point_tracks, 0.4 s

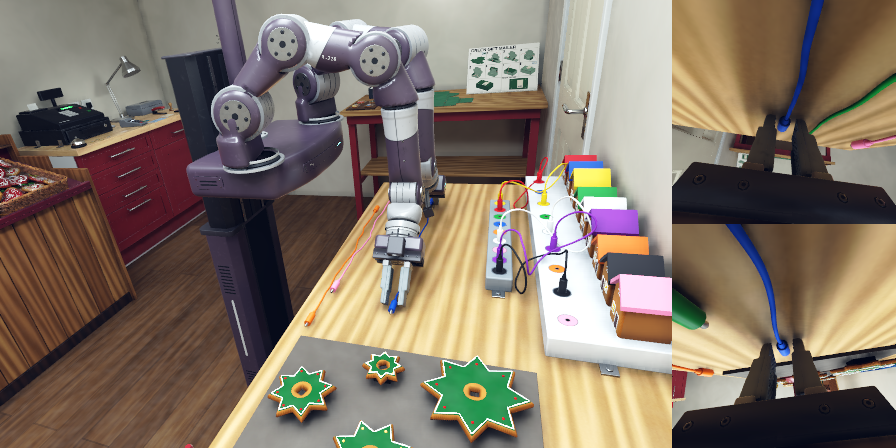R 112 146 807, -16 94 -29, 94 6 -35, 23. L 279 -73 1220, 31 31 90, -94 -6 35, 22. Base. Camera 1359, -11 -90 -43
0: (399.9, 239.1, 0.842)
1: (381.8, 296.9, 0.815)
2: (403.4, 299.5, 0.800)
10: (425.3, 181.8, 1.112)
11: (422.9, 197.8, 1.227)
12: (437.4, 198.3, 1.212)
base: (0.000, 0.000, 0.000)

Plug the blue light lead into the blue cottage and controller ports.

0: (399.9, 239.6, 0.841)
1: (387.5, 298.2, 0.812)
2: (397.6, 299.4, 0.805)
10: (425.8, 182.3, 1.112)
11: (427.0, 198.4, 1.223)
12: (433.9, 198.7, 1.216)
